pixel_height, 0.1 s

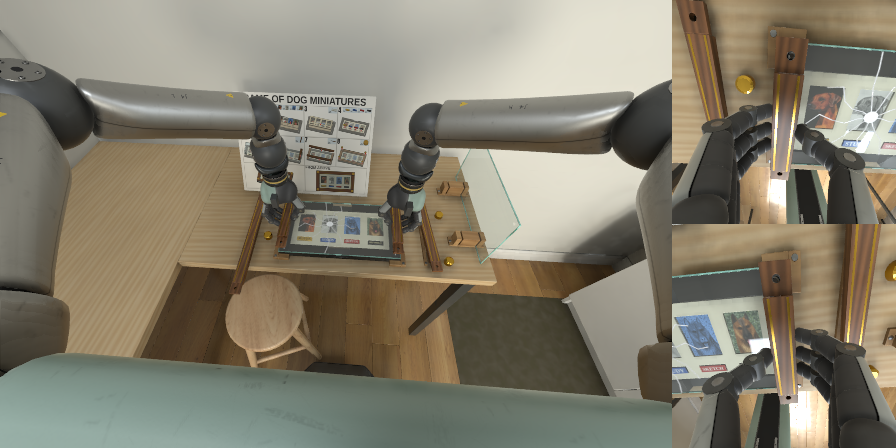R 173 582 419, -1 100 -1, 100 1 -8, 22, tips 0 -20 144, 23 19 146, 0 19 146, -23 20 146. L -144 582 440, 0 100 -1, 100 0 -7, 22, tips 0 20 144, 23 -20 146, 0 -20 146, -23 -20 147. Base. Head 4 54. Camera 646, 0 82 58, 100 0 0

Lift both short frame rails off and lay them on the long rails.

R402217074500498500485t500523490i500487495m500486495r500486495 L277215074500500500485t500479490i500513496m500512496r500512496 B500500500 E499500
